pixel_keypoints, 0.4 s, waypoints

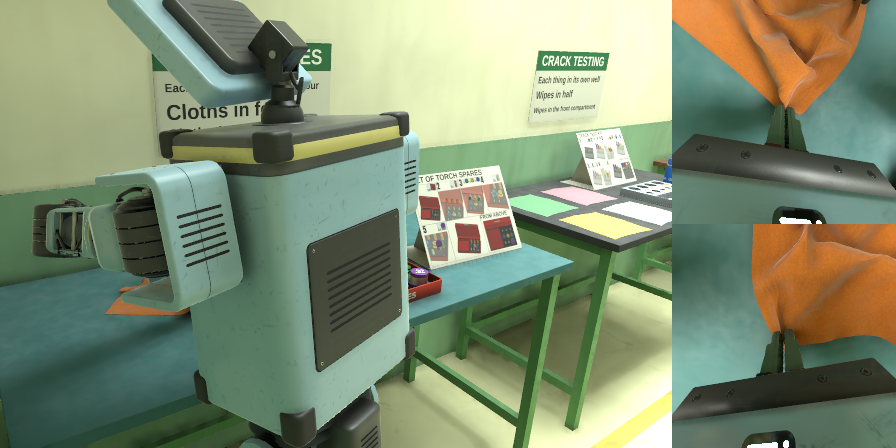R -393 154 1512, 0 97 23, -88 11 -46, 5. L -361 191 1324, -19 82 55, 87 -12 49, 2. Base. Camera 665, 4 -95 -32

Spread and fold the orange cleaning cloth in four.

R359520500365580499359582502 L357558500360612502348615499 B500500500
